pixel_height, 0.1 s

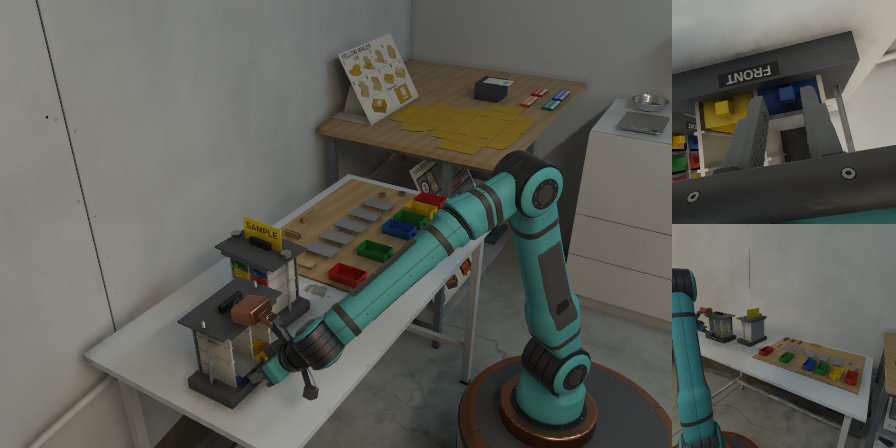R -193 978 1093, -62 68 39, -54 -1 -84, 28. Base. Camera 1045, -1 48 88, 100 2 0

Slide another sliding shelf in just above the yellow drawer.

R255370066500500500500 B500500500
